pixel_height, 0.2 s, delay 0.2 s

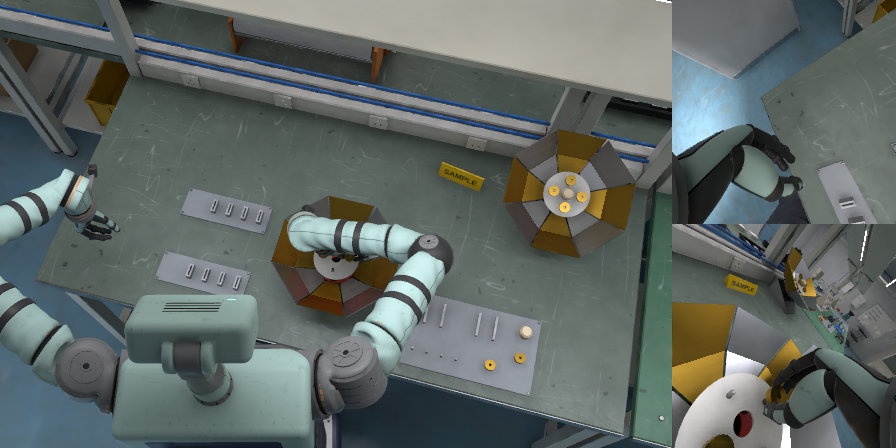R 10 1591 633, 0 100 0, 100 0 0, 19, tips 13 22 105, 20 53 105, 6 53 105. L -544 1501 662, 60 80 -1, 80 -59 15, 16, tips 13 -25 105, 20 -54 105, 6 -54 106. Base. Camera 1718, -1 91 41, 100 1 0

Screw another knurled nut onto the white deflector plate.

R349257114500500502484t500508498i500497499m500495498 L110230217500500500501t500500500i500501500m500500500
